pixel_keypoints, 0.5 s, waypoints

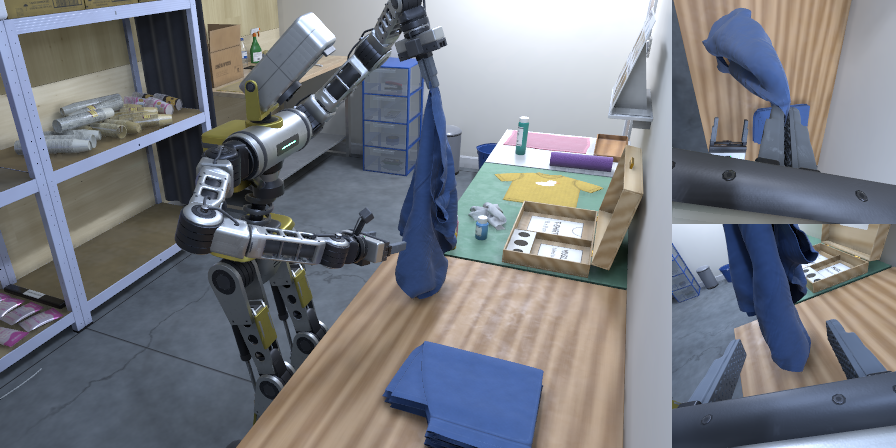R 124 41 1391, 63 -9 77, 76 26 -59, 80. L 237 -346 1388, 34 90 27, 75 -8 -66, 3. Base. Camera 893, -3 -90 -44

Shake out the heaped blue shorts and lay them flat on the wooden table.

R557511484560500487592510502 L580217500598287502592289498 B500500500
